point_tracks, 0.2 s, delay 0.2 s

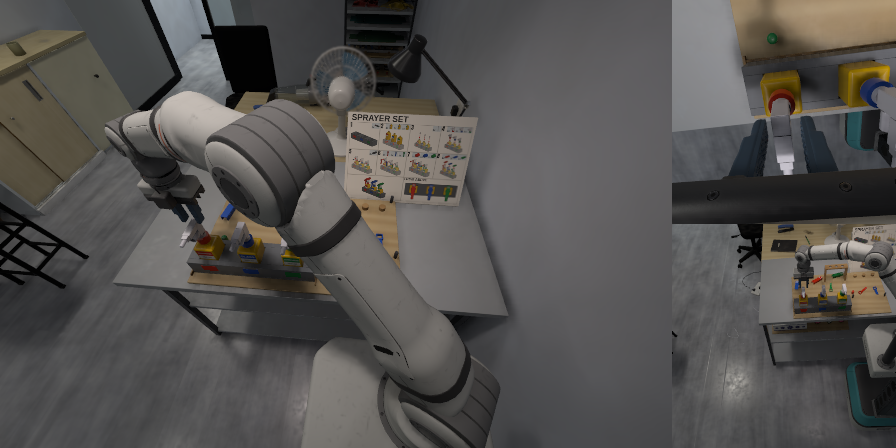R -353 -17 638, 0 62 78, 99 9 -7, 30. Base. Camera 1489, 0 -63 -78
0: (165.7, 178.9, 0.545)
1: (181.0, 215.1, 0.640)
2: (200.3, 217.0, 0.637)
base: (0.000, 0.000, 0.000)

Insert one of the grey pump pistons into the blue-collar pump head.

0: (203.8, 170.7, 0.560)
1: (214.7, 204.9, 0.660)
2: (229.4, 210.8, 0.649)
